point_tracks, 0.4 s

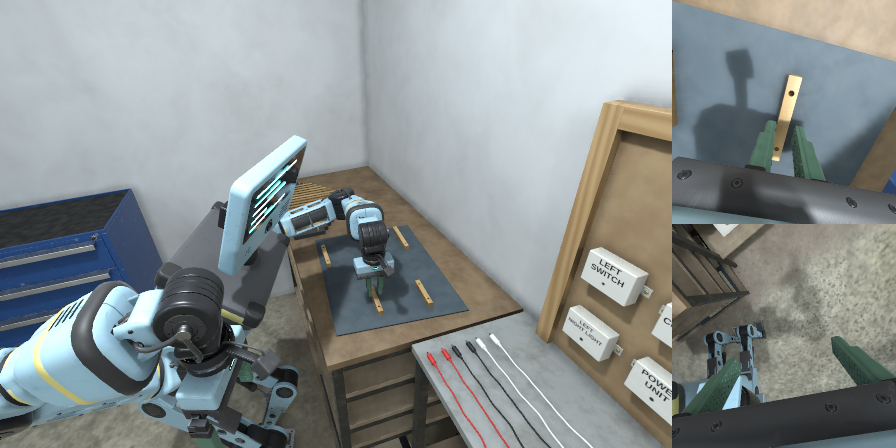R -152 276 501, 9 86 50, -8 51 -86, 110. L 119 206 1046, 9 86 50, -98 16 -11, 21. Base. Camera 759, -8 -86 -50
0: (210.5, 355.8, 0.441)
1: (245.6, 371.2, 0.557)
2: (215.7, 458.5, 0.446)
10: (372.5, 258.5, 0.985)
11: (367.3, 291.1, 1.044)
12: (380.1, 288.7, 1.048)
base: (0.000, 0.000, 0.000)

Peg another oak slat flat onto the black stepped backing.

0: (210.2, 355.5, 0.442)
1: (245.5, 370.9, 0.557)
2: (215.5, 458.1, 0.446)
10: (373.0, 260.8, 0.988)
11: (367.9, 293.4, 1.046)
12: (380.7, 290.9, 1.050)
